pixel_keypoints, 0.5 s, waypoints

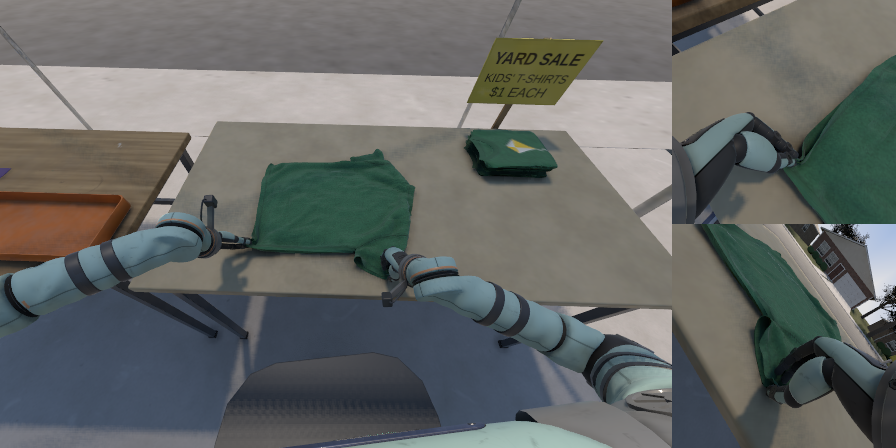R 130 119 608, -1 57 82, -23 -80 55, 14, tips 13 25 104, 18 53 105, 3 51 105. L -229 45 630, 68 9 73, 73 -18 -66, 0, tips 11 -36 104, 18 -39 104, 3 -42 107. Base. Head -6 49. Camera 577, 1 -58 -82

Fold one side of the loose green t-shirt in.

R562534505553575510550564497t499508500i500492501m500491501 L359522501412524500408526500t507463477i496523485m502516490 B500500500 E499500
